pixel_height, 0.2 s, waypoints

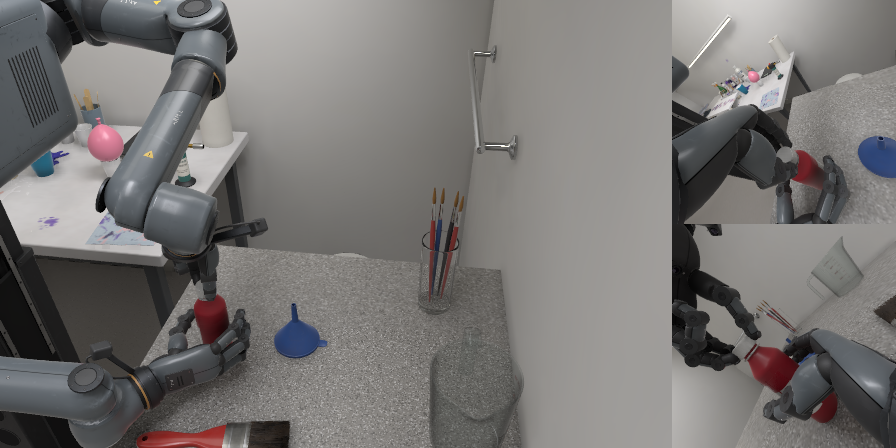R -217 631 639, 15 4 99, 99 0 -15, 68, tips 17 5 124, 28 90 125, 6 89 125, -16 89 121. L -216 549 635, 0 100 1, 39 1 -92, 21, tips 17 -26 123, 25 -63 124, 6 -64 124, -14 -42 56. Camera 711, -2 57 82, 100 3 0

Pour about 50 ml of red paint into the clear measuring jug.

R219310077500500500492t500504500i500496500m500495500r500495500 L206283161500500500485t504470489i499515494m500514493r500500500
